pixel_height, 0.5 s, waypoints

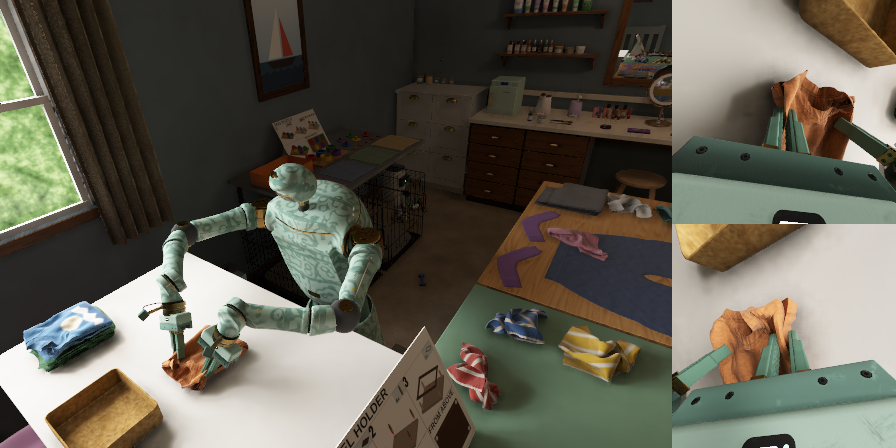R -519 884 841, 7 86 -51, -77 37 52, 14. L -412 883 771, -51 85 -12, -76 -38 52, 6. Base. Camera 920, -3 49 87, 100 6 0

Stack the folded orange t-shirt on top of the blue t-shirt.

R176346060499500500490 L206363062500500504499 B499501500
